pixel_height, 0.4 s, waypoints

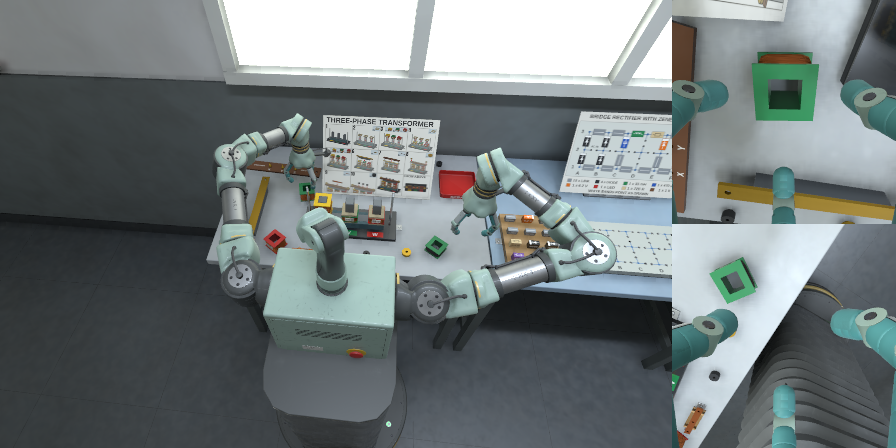R 358 925 662, 0 100 0, -10 0 -100, 72, tips 0 -44 147, 38 22 146, -38 22 147. L -153 1075 1001, 0 100 0, 59 0 -81, 85, tips 0 51 147, 43 -25 147, -44 -26 146. Base. Camera 1175, -3 81 59, 100 3 0

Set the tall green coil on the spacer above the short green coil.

R469224250500500500501t500499500i500500500m499500500 L306188042500501500501t500500500i500500500m500500500 B500500500
